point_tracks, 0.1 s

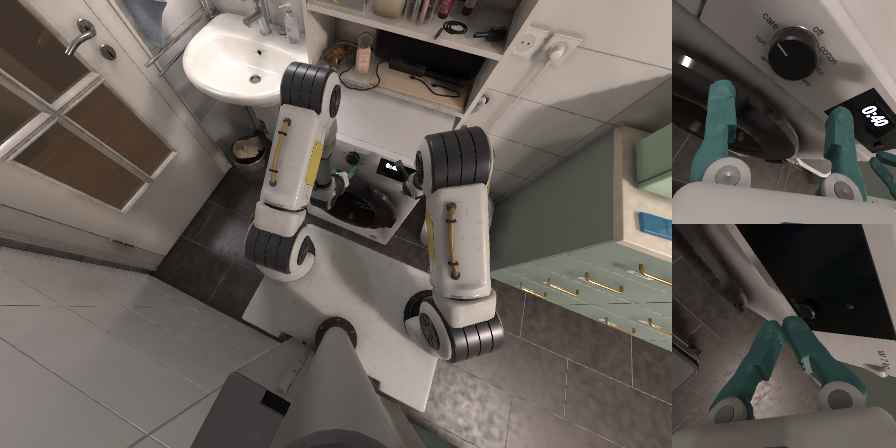R 267 -137 826, 14 -15 98, 63 -75 -21, 0. L 31 -191 809, 37 -58 73, 89 0 -45, 72. Camera 1513, 0 -36 -93
0: (413.8, 185.4, 0.709)
1: (405.5, 187.9, 0.828)
2: (409.2, 183.6, 0.824)
10: (331.1, 185.3, 0.722)
11: (355.6, 168.7, 0.788)
12: (332.4, 171.4, 0.830)

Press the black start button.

0: (414.2, 182.3, 0.716)
1: (405.9, 185.2, 0.835)
2: (409.6, 181.0, 0.831)
